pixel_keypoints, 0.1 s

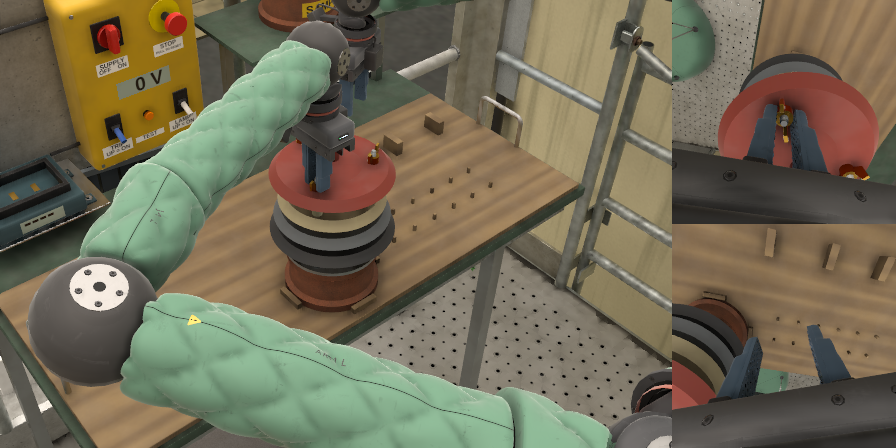R 31 -215 1442, -1 75 66, 45 -59 68, 46. L -28 -67 1232, -1 75 66, -66 -50 56, 16. Base. Camera 1043, 1 -75 -66

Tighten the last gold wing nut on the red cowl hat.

R518223500 L480329500479425498482437502 B500500500
